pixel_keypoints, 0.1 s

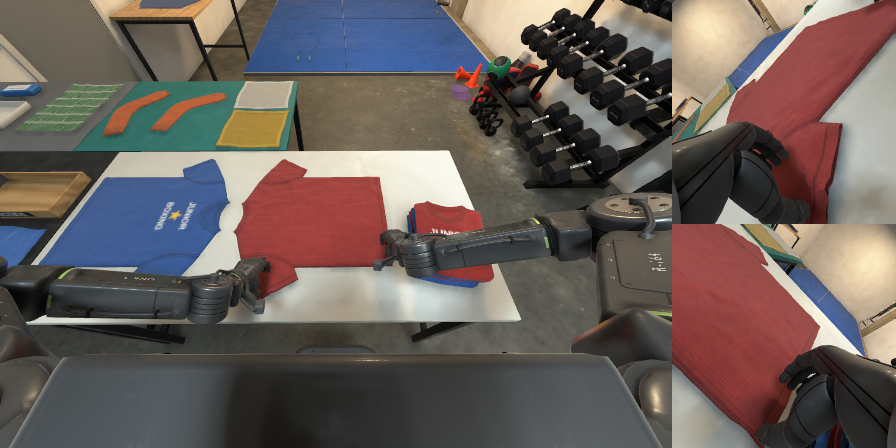R 146 80 649, 0 54 84, -10 -83 54, 48, tips 13 9 104, 18 70 105, 3 70 105, -11 70 102, -23 71 91. L -197 151 602, 0 55 84, -16 83 -54, 48, tips 12 -9 104, 17 -70 105, 3 -70 105, -10 -70 103, -23 -72 92. Base. Head 0 57. Camera 623, 0 -55 -84

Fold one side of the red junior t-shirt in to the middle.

R558508503551554506546526499t500500500i501500500m500500499r500500500l499500501 L411555502422604498431563505t500500500i500500500m500500499r500500500l500500500 B500500500
